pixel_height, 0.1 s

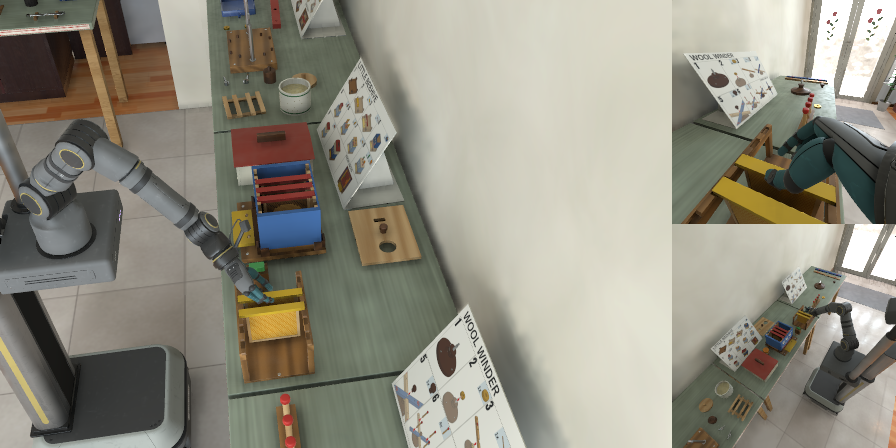R -159 1184 1017, 67 73 11, 16 1 -99, 13, tips 13 21 104, 13 58 106, 6 36 62. Base. Camera 1350, 0 69 73, 100 0 0

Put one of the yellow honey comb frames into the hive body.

R268298156500500500501t500500500i500500500m500500499
